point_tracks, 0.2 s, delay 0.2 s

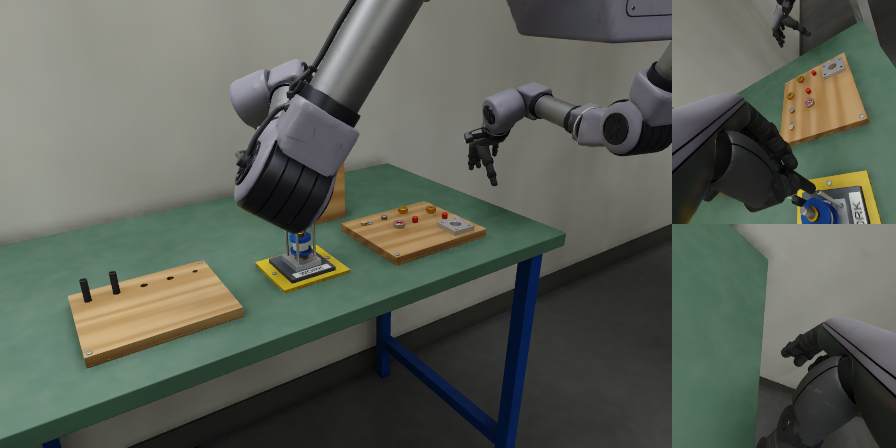R 381 -132 1339, 22 85 48, -17 -45 88, 96, tips 15 -12 123, 26 105 124, 5 106 125, -16 106 122, -40 102 103. L -47 -70 1002, 5 89 46, -59 39 -71, 4, tips 15 -37 124, 21 -56 125, 5 -57 125, -12 -43 56, -28 -40 51. Base. Camera 1365, -3 -92 -40
0: (478.8, 128.1, 1.282)
1: (492.8, 180.4, 1.289)
2: (474.0, 163.9, 1.390)
3: (0.015, -0.012, 0.123)
4: (0.026, 0.105, 0.124)
5: (0.005, 0.106, 0.125)
6: (-0.016, 0.106, 0.122)
7: (-0.040, 0.102, 0.103)
10: (306.3, 126.0, 0.948)
11: (306.9, 188.9, 0.994)
12: (314.7, 184.5, 1.011)
13: (0.015, -0.037, 0.124)
14: (0.021, -0.056, 0.125)
15: (0.005, -0.057, 0.125)
16: (-0.012, -0.043, 0.056)
17: (-0.028, -0.040, 0.051)
base: (0.000, 0.000, 0.000)

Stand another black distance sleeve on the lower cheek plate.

0: (478.9, 128.1, 1.282)
1: (492.9, 180.3, 1.289)
2: (474.0, 163.8, 1.390)
10: (306.6, 131.1, 0.952)
11: (308.0, 193.3, 0.999)
12: (314.4, 189.7, 1.013)
13: (0.016, -0.051, 0.119)
14: (0.021, -0.050, 0.123)
15: (0.005, -0.049, 0.121)
16: (-0.012, -0.042, 0.056)
17: (-0.027, -0.040, 0.051)
